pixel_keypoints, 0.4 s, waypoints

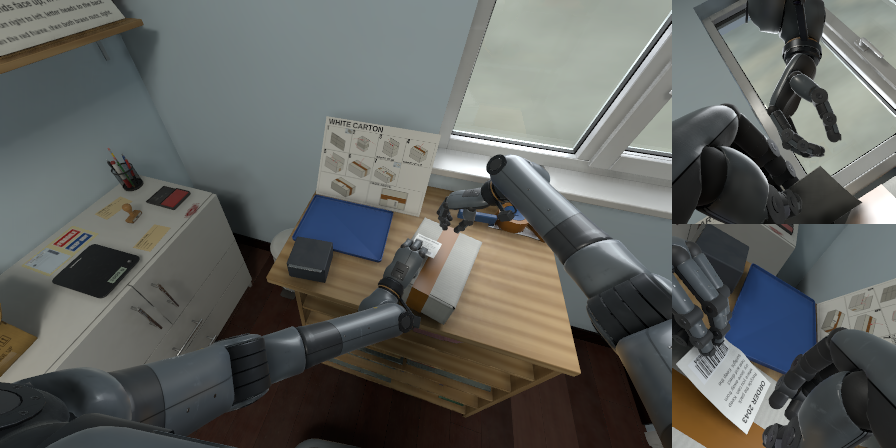R 324 7 787, 4 69 72, -82 -38 42, 13, tips 17 32 123, 25 62 125, 6 61 124, -14 62 121. L 233 77 779, 51 -27 82, -23 87 43, 0, tips 17 -40 123, 24 -52 125, 6 -52 125, -13 -47 120. Base. Camera 782, 0 -67 -74

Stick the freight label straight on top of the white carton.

R606469550601517548593512542t500500500i500500499m500500500r500500500 L567576515578555515582542511t502489496i499506498m500505498r500499501 B500500500
